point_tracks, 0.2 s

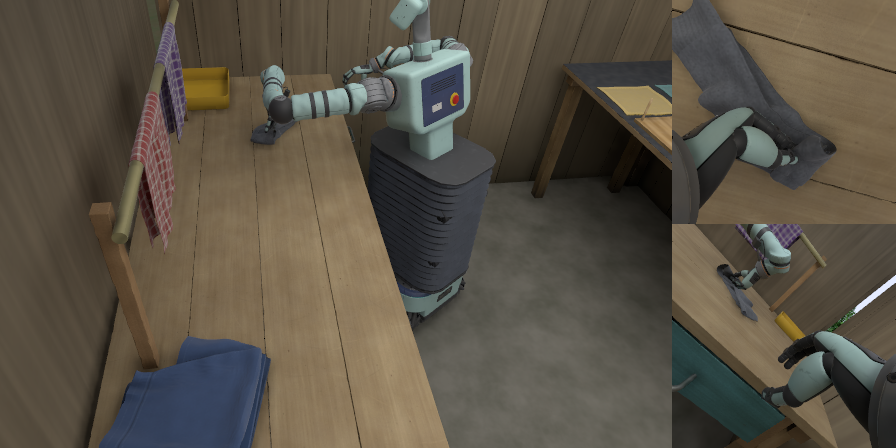R 66 -592 2256, -45 72 53, -88 -25 -40, 40, tips 13 13 104, 18 66 105, 4 66 105. L -262 -356 2016, -28 92 -26, -14 -31 -94, 1, tips 11 -29 106, 18 -42 105, 4 -44 106. Base. Camera 1893, 4 -75 -66
0: (363.6, 60.7, 2.192)
1: (356.4, 87.8, 2.268)
2: (344.2, 82.8, 2.244)
3: (0.013, 0.013, 0.104)
4: (0.018, 0.066, 0.105)
5: (0.004, 0.066, 0.105)
10: (276.4, 103.6, 2.048)
11: (266.1, 129.2, 2.006)
12: (267.5, 131.8, 2.026)
13: (0.011, -0.029, 0.106)
14: (0.018, -0.042, 0.105)
15: (0.004, -0.044, 0.106)
base: (0.000, 0.000, 0.000)

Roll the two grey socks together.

0: (363.6, 60.7, 2.192)
1: (356.4, 87.9, 2.268)
2: (344.1, 82.8, 2.243)
3: (0.013, 0.012, 0.105)
5: (0.004, 0.066, 0.106)
10: (276.7, 103.6, 2.048)
11: (266.1, 129.2, 2.007)
12: (267.5, 131.7, 2.026)
13: (0.019, -0.072, 0.081)
14: (0.015, -0.017, 0.090)
15: (0.004, -0.029, 0.097)
